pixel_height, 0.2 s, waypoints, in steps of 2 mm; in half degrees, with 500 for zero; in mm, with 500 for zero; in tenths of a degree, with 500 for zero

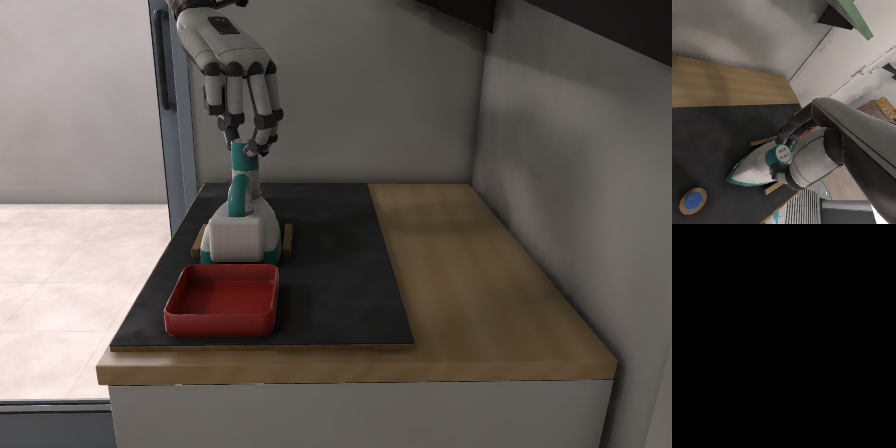R -134 200 859, 0 100 0, 71 0 -71, 35, tips 21 36 177, 34 92 178, 9 94 178, -14 57 93, -30 55 84. Base. Camera 1157, 0 36 93, 100 -1 0

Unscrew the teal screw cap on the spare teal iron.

R245140478500500500482t502521495i499495498m500494497r500501497l500501497 B500500500
